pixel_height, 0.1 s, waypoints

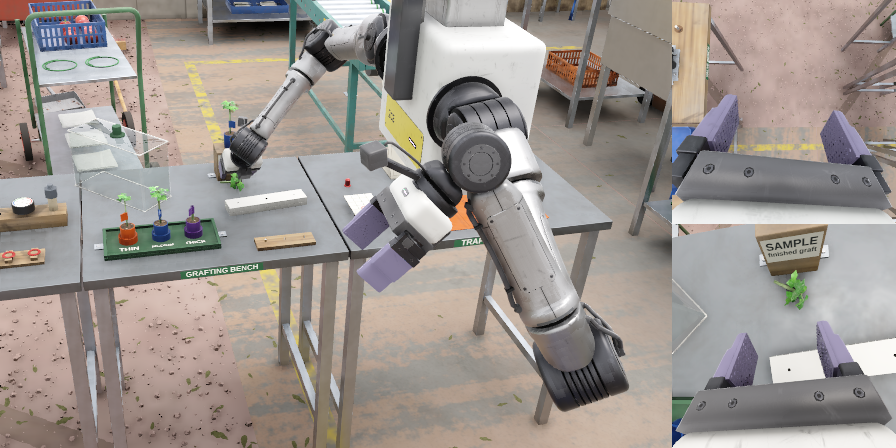R -217 914 1812, -25 71 66, 93 0 36, 68. L 64 493 767, -68 71 -16, -15 7 99, 94. Camera 1020, 3 51 86, 100 -5 0

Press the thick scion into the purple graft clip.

R233165093491524497500 L366253527
